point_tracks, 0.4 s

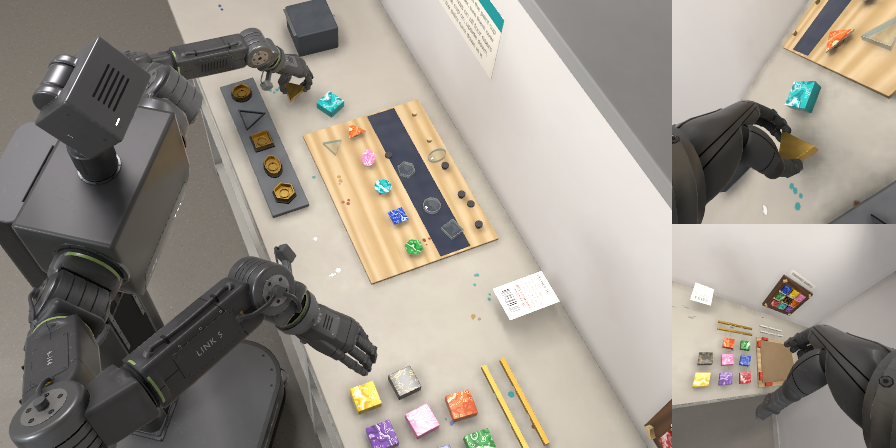R 2 180 1159, 1 53 85, 97 20 -14, 81, tips 13 -10 103, 18 89 104, 3 90 105, -11 90 102, -24 88 86. L -103 -339 1958, -7 43 90, -95 25 -19, 35, tips 13 -14 104, 21 -63 105, 5 -60 105, -8 -33 49, -18 -34 44. Base. Camera 1531, -2 -52 -85
0: (335.3, 310.1, 1.057)
1: (303.6, 337.6, 1.166)
2: (369.7, 352.6, 1.152)
3: (0.013, -0.010, 0.103)
4: (0.018, 0.089, 0.104)
5: (0.003, 0.090, 0.105)
6: (-0.011, 0.090, 0.102)
7: (-0.024, 0.088, 0.086)
10: (294.9, 57.4, 1.850)
11: (283.3, 89.5, 1.953)
12: (304.6, 84.6, 1.964)
13: (0.013, -0.014, 0.104)
14: (0.021, -0.063, 0.105)
15: (0.005, -0.060, 0.105)
16: (-0.008, -0.033, 0.049)
17: (-0.018, -0.034, 0.044)
base: (0.000, 0.000, 0.000)

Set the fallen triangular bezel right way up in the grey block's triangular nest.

0: (335.3, 310.2, 1.057)
1: (303.6, 337.5, 1.166)
2: (369.6, 352.6, 1.152)
10: (305.1, 68.8, 1.847)
11: (289.3, 84.2, 1.959)
12: (304.9, 81.6, 1.968)
13: (0.013, -0.025, 0.103)
14: (0.019, -0.057, 0.104)
15: (0.005, -0.055, 0.103)
16: (-0.008, -0.035, 0.048)
17: (-0.018, -0.035, 0.043)
